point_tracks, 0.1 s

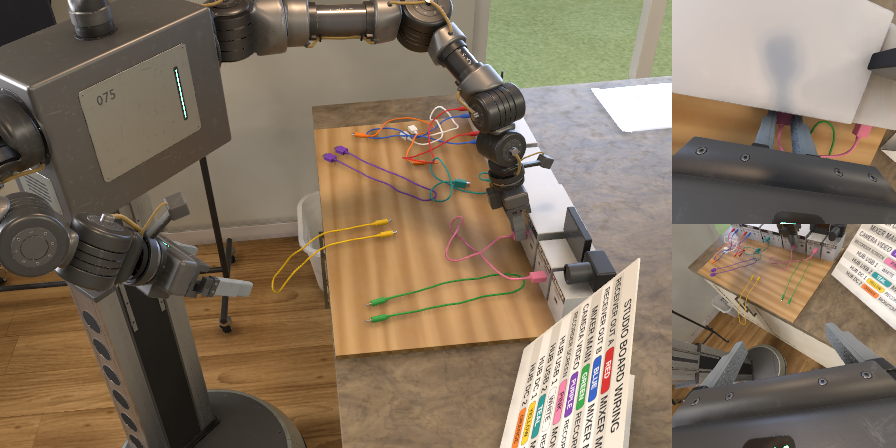R -171 65 1021, 55 16 82, 73 39 -56, 110. L 379 14 1505, 29 80 52, 6 53 -85, 20. Base. Camera 1028, -6 -79 -62
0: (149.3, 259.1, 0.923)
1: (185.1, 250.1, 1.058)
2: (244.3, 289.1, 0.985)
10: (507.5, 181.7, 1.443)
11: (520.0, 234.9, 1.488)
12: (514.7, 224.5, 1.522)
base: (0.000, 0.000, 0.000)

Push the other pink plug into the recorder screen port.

0: (149.2, 259.2, 0.922)
1: (185.1, 250.3, 1.058)
2: (244.2, 289.2, 0.985)
10: (507.6, 181.7, 1.443)
11: (521.1, 237.0, 1.482)
12: (513.8, 222.7, 1.529)
